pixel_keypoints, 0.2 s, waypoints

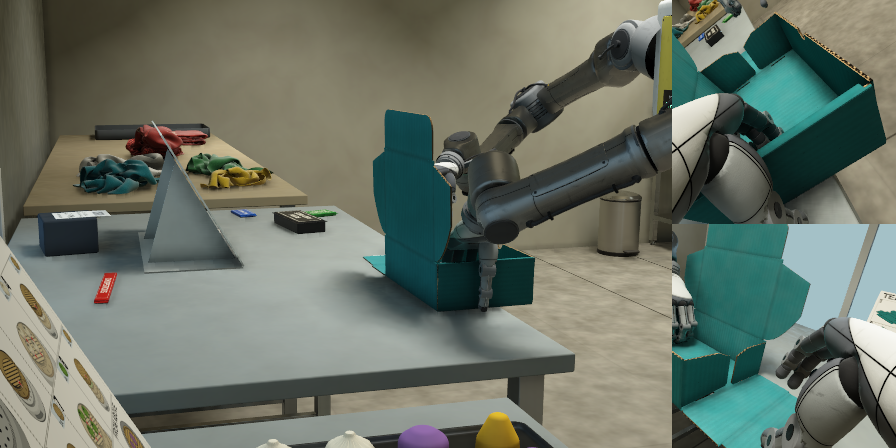R 204 -20 1866, -6 90 -43, -73 -33 -60, 51, tips 13 18 134, 25 87 135, 7 84 135, -11 85 131. L 231 119 1494, 4 98 18, 27 17 -95, 60, tips 12 -12 134, 25 -89 135, 6 -89 135, -11 -90 131. Base. Camera 1182, 0 -98 -18

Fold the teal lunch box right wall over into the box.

R598429528614509524587493527t500498500i500499500m500502500r500501500 L636509503650624499627607503t501499500i500500500m500487504r500500500 B500500500
